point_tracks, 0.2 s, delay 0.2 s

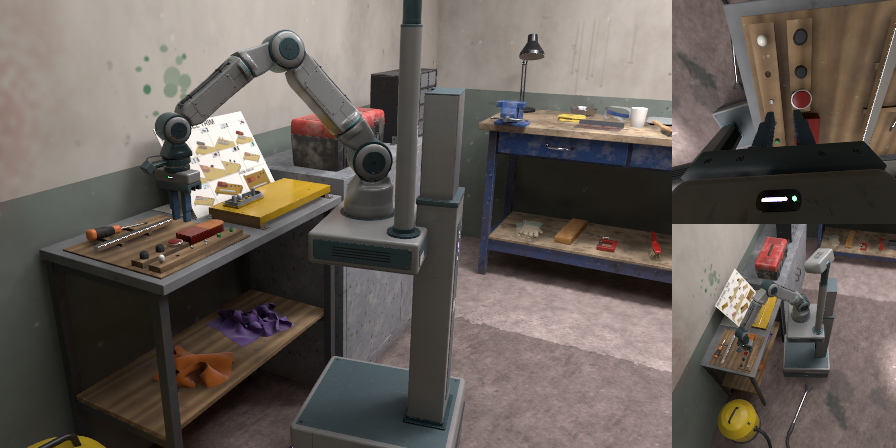R -392 -21 1503, 1 94 33, -86 -16 48, 26. Base. Camera 1433, 0 -94 -33
0: (176.1, 168.9, 1.463)
1: (187.5, 216.3, 1.492)
2: (174.0, 213.4, 1.514)
base: (0.000, 0.000, 0.000)

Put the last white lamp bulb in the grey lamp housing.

0: (157.2, 182.9, 1.389)
1: (169.4, 232.5, 1.418)
2: (155.5, 229.3, 1.440)
